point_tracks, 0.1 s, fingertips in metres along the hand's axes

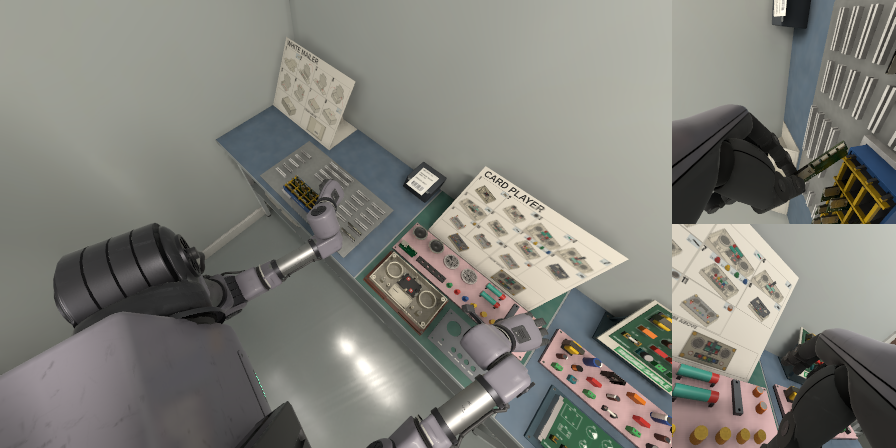R 488 284 674, 39 37 84, 89 -40 -24, 96, tips 15 -12 123, 26 105 124, 5 106 125, -16 106 122, -40 102 103. L -46 -105 843, -49 -24 84, -75 60 -28, 0, tips 22 -38 125, 21 -53 124, 5 -36 72, -11 -33 67, -26 -32 63. Base. Camera 869, 0 -43 -90
0: (520.0, 323.5, 0.573)
1: (487.5, 330.1, 0.688)
2: (531.3, 317.9, 0.660)
3 thumb: (0.015, -0.012, 0.123)
4 index: (0.026, 0.105, 0.124)
5 middle: (0.005, 0.106, 0.125)
6 ring: (-0.016, 0.106, 0.122)
7 little: (-0.040, 0.102, 0.103)
10: (339.4, 198.2, 0.743)
11: (319.8, 194.7, 0.841)
12: (324.2, 191.5, 0.846)
13 thumb: (0.022, -0.038, 0.125)
14 index: (0.021, -0.053, 0.124)
15 middle: (0.005, -0.036, 0.072)
16 ring: (-0.011, -0.033, 0.067)
17 little: (-0.026, -0.032, 0.063)
base: (0.000, 0.000, 0.000)

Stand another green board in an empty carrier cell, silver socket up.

0: (519.9, 323.5, 0.573)
1: (487.3, 330.1, 0.688)
2: (531.1, 317.8, 0.660)
10: (342.4, 205.2, 0.761)
11: (318.5, 191.2, 0.832)
12: (323.1, 188.0, 0.838)
13 thumb: (0.022, -0.044, 0.123)
14 index: (0.020, -0.045, 0.121)
15 middle: (0.005, -0.036, 0.073)
16 ring: (-0.011, -0.032, 0.067)
17 little: (-0.025, -0.032, 0.062)
